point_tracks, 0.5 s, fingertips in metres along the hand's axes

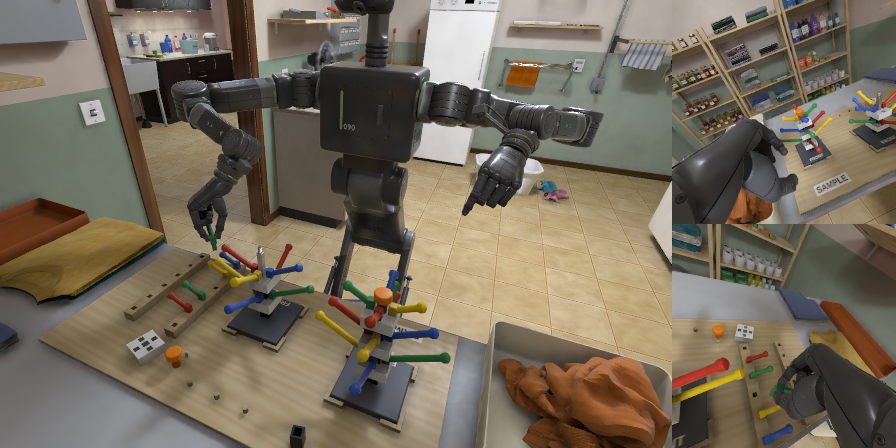R -297 27 870, 6 93 36, -91 20 -36, 0, tips 15 35 123, 16 57 125, 7 44 67, -9 40 59, -20 38 54. L 266 -34 729, -43 82 38, 38 -22 90, 18, tips 15 -24 124, 16 -70 125, 6 -44 74, -10 -40 66, -22 -39 60. Base. Camera 644, 2 -86 -50
0: (201.3, 185.9, 0.826)
1: (215.3, 233.5, 0.873)
2: (206.6, 235.2, 0.866)
3 thumb: (0.015, 0.035, 0.123)
4 index: (0.016, 0.057, 0.125)
5 middle: (0.007, 0.044, 0.067)
6 ring: (-0.009, 0.040, 0.059)
7 little: (-0.020, 0.038, 0.054)
10: (503.4, 152.7, 0.683)
11: (467.8, 204.5, 0.746)
12: (466.8, 207.8, 0.712)
13 thumb: (0.015, -0.024, 0.124)
14 index: (0.016, -0.070, 0.125)
15 middle: (0.006, -0.044, 0.074)
16 ring: (-0.010, -0.040, 0.066)
17 little: (-0.022, -0.039, 0.060)
base: (0.000, 0.000, 0.000)

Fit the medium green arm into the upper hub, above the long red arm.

0: (246.9, 173.9, 0.771)
1: (253.9, 226.6, 0.814)
2: (245.4, 225.8, 0.817)
3 thumb: (0.020, 0.070, 0.105)
4 index: (0.024, 0.021, 0.103)
5 middle: (0.006, 0.044, 0.067)
6 ring: (-0.010, 0.040, 0.059)
7 little: (-0.020, 0.039, 0.054)
10: (504.0, 153.1, 0.683)
11: (468.3, 204.9, 0.745)
12: (467.3, 208.1, 0.711)
14 index: (0.015, -0.070, 0.125)
16 ring: (-0.010, -0.041, 0.066)
17 little: (-0.021, -0.039, 0.059)
